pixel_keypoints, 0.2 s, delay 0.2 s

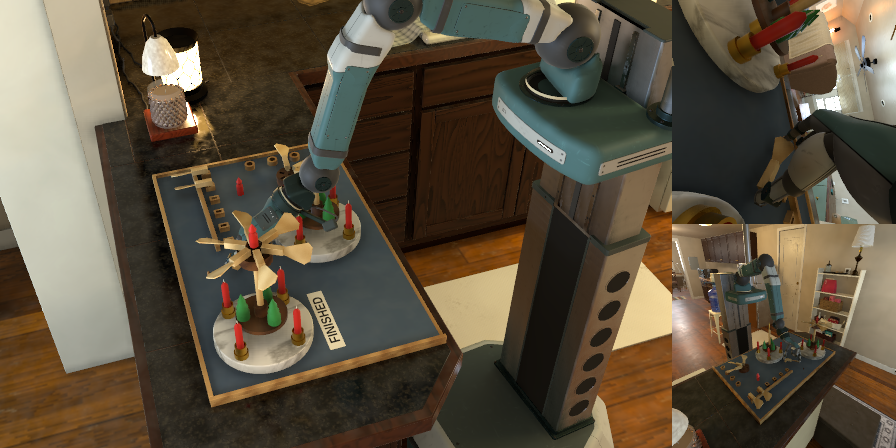R -178 59 1563, -35 48 81, -74 39 -55, 55, tips 15 -1 125, 15 93 126, 6 45 63. Base. Camera 2008, -1 -76 -65

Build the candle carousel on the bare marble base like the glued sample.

R445520495426543491405563491t500514501i501487501m500500500 B500500500
